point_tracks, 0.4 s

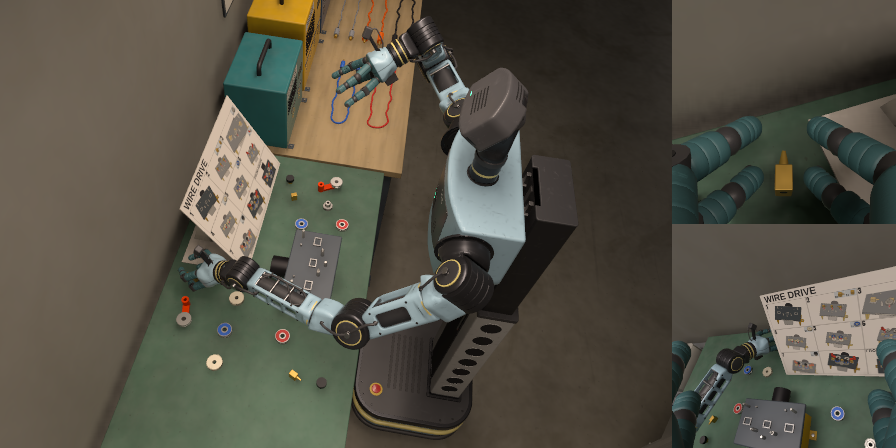R 17 -323 1287, -85 49 20, -8 -49 87, 112, tips 19 -66 131, 19 66 131, -19 66 131, -19 -66 131. L -392 121 1467, -75 -1 66, 47 -70 53, 27, tips 19 22 131, 19 -21 131, -19 -21 131, -19 21 131. Base. Camera 1349, 6 -58 -82
0: (385.9, 59.5, 1.263)
1: (344.7, 95.2, 1.230)
2: (339.6, 79.8, 1.344)
3: (0.019, -0.066, 0.131)
4: (0.019, 0.066, 0.131)
5: (-0.019, 0.066, 0.131)
6: (-0.019, -0.066, 0.131)
10: (217.4, 270.5, 1.388)
11: (195.8, 261.1, 1.479)
12: (185.1, 274.0, 1.454)
13: (0.019, 0.022, 0.131)
14: (0.019, -0.021, 0.131)
15: (-0.019, -0.021, 0.131)
16: (-0.019, 0.021, 0.131)
base: (0.000, 0.000, 0.000)

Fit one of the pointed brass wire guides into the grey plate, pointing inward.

0: (385.7, 59.5, 1.263)
1: (344.6, 95.1, 1.230)
2: (339.4, 79.7, 1.344)
10: (216.1, 273.7, 1.409)
11: (194.6, 264.1, 1.500)
12: (184.0, 277.0, 1.475)
